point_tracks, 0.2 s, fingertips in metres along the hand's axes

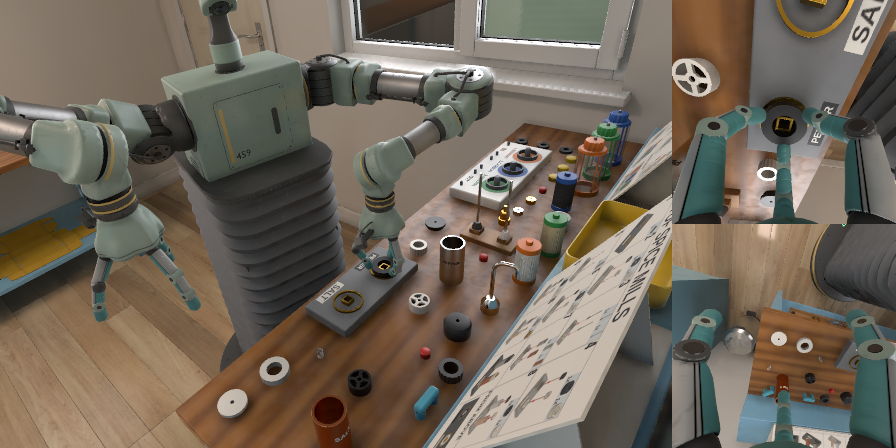R -287 103 706, 11 82 56, 84 -39 39, 142, tips 0 -82 147, 71 41 147, -71 41 147. L 107 84 984, 11 82 56, -99 8 8, 48, tips 0 33 147, 28 -16 146, -27 -16 146. Base. Camera 680, -11 -82 -56
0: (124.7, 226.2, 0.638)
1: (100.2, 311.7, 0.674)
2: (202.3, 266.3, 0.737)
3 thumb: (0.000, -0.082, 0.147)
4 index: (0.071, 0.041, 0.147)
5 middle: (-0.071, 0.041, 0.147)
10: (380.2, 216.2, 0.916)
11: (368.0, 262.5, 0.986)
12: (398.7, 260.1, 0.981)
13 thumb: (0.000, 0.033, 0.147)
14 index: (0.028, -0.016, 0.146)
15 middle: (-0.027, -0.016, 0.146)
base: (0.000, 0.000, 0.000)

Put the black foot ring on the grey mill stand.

0: (124.9, 226.4, 0.638)
1: (100.4, 311.8, 0.674)
2: (202.5, 266.4, 0.737)
10: (380.3, 217.1, 0.918)
11: (371.4, 263.0, 0.987)
12: (395.5, 261.2, 0.983)
13 thumb: (0.000, 0.022, 0.142)
14 index: (0.014, -0.009, 0.142)
15 middle: (-0.016, -0.009, 0.142)
